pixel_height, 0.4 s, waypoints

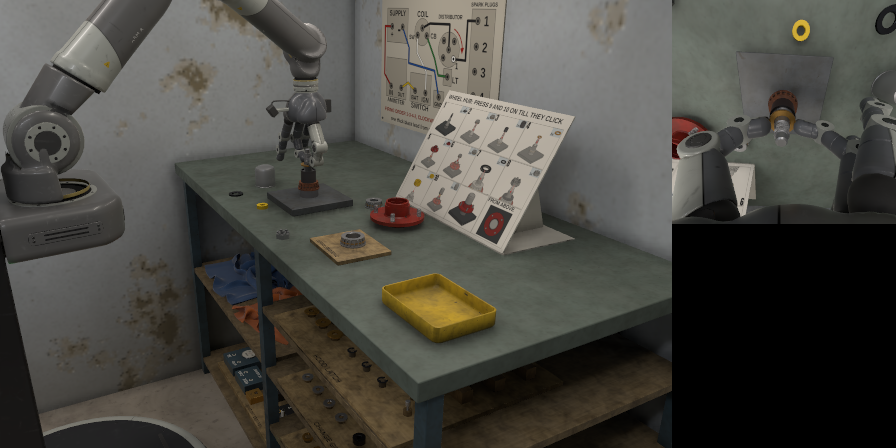R -75 379 1473, 0 100 0, -46 0 89, 27, tips 0 -28 159, 30 105 171, 0 22 160, -30 105 172. Base. Camera 484, 0 35 94, 100 1 0

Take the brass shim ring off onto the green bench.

R306145148501500500485t500511495i500490505m500485493r500490504 B500500500
